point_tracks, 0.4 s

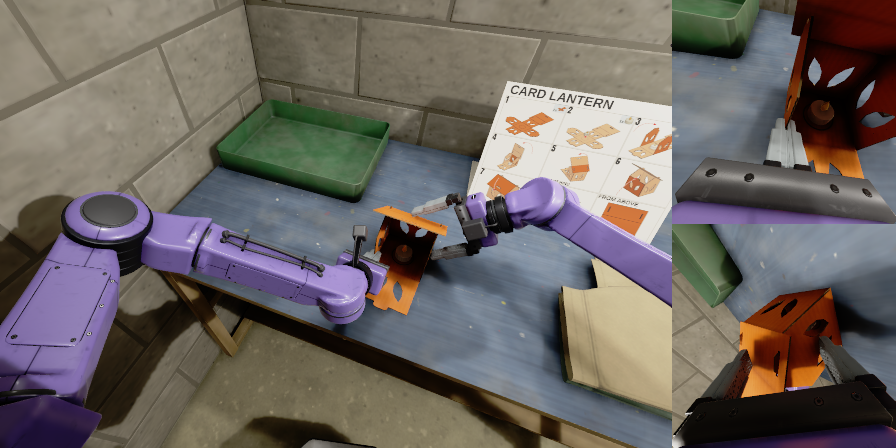R 192 19 645, -79 25 56, 44 87 23, 94. L 85 75 696, 37 -19 91, 89 34 -30, 2. Base. Camera 593, 0 -66 -75
0: (488.3, 217.0, 0.578)
1: (416.6, 208.2, 0.632)
2: (437.0, 255.1, 0.659)
10: (356.4, 274.6, 0.587)
11: (377.4, 258.3, 0.693)
12: (368.5, 254.7, 0.700)
base: (0.000, 0.000, 0.000)

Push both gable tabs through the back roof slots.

0: (488.1, 216.6, 0.579)
1: (416.6, 207.7, 0.634)
2: (437.0, 254.6, 0.660)
10: (356.4, 274.5, 0.589)
11: (377.0, 258.0, 0.695)
12: (368.8, 254.8, 0.701)
